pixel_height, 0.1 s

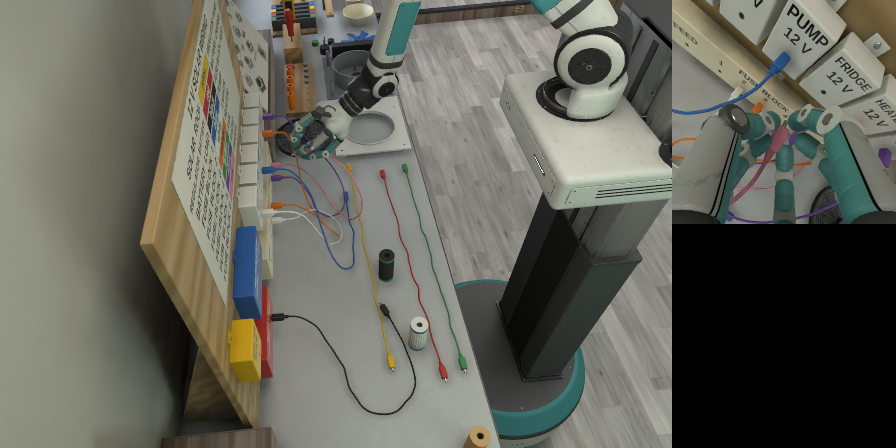R -126 796 929, -77 61 -19, -3 25 97, 23, tips 0 -19 147, 18 -5 147, 11 15 146, -11 17 147, -19 -7 147. Base. Camera 1059, -4 76 65, 100 5 0

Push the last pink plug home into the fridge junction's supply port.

R289143263501512500485t500500500i500500500m500500500r498484494l506513495 B500500500
